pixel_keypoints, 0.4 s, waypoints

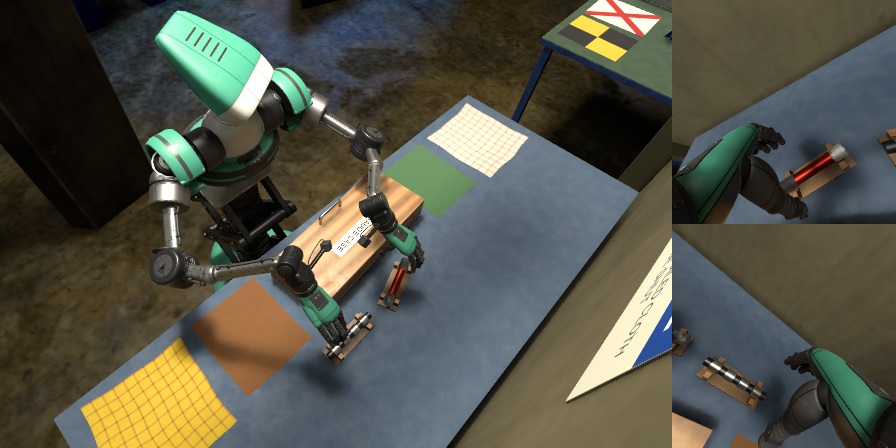R -22 249 1120, -1 57 82, 73 57 -38, 96, tips 15 -12 123, 21 106 124, 4 106 125, -13 107 122, -28 104 102. L 183 110 1278, -2 57 82, -90 -37 23, 87, tips 15 4 125, 21 -98 126, 4 -98 125, -12 -99 122, -28 -99 105. Base. Camera 2069, 2 -57 -82

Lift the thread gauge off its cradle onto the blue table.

R490612500t500500500i500500500m500500500r500500500l500500500 L568531518549555513574572518t500482500i500512500m500511500r500513500l501512505 B500500500
